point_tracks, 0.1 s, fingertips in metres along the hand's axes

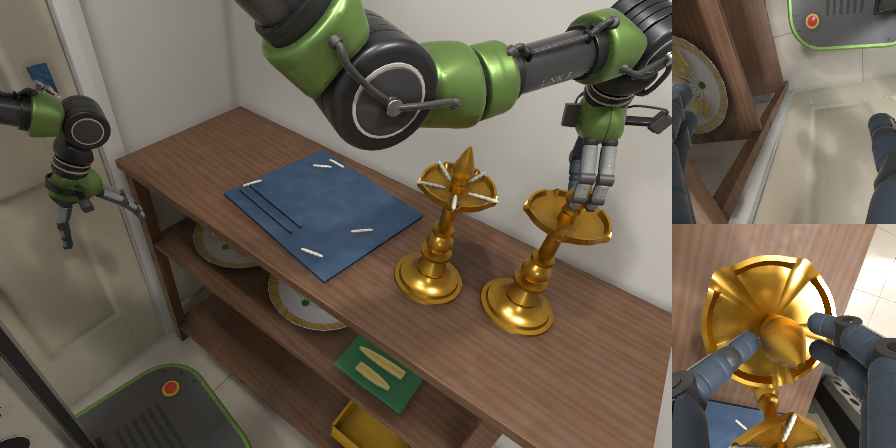R 369 -45 640, 0 90 44, -26 42 -87, 37, tips 0 -28 145, 12 26 147, -12 26 147. L -483 5 879, 7 68 73, -83 45 -33, 126, tips 0 75 145, 12 -74 147, -12 -74 147. Base. Camera 1466, 7 -74 -67
0: (599.5, 112.8, 0.588)
1: (573.8, 186.6, 0.665)
2: (583.0, 200.1, 0.615)
3 thumb: (0.000, -0.028, 0.145)
4 index: (0.012, 0.026, 0.147)
5 middle: (-0.012, 0.026, 0.147)
10: (72.5, 182.2, 0.791)
11: (66.6, 241.5, 0.855)
12: (137.6, 209.9, 0.903)
13 thumb: (0.000, 0.075, 0.145)
14 index: (0.012, -0.074, 0.147)
15 middle: (-0.012, -0.074, 0.147)
base: (0.000, 0.000, 0.000)

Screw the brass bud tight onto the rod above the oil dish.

0: (580.4, 115.3, 0.588)
1: (562.4, 187.8, 0.665)
2: (593.8, 198.9, 0.615)
10: (72.4, 182.2, 0.791)
11: (66.5, 241.5, 0.855)
12: (137.6, 209.9, 0.903)
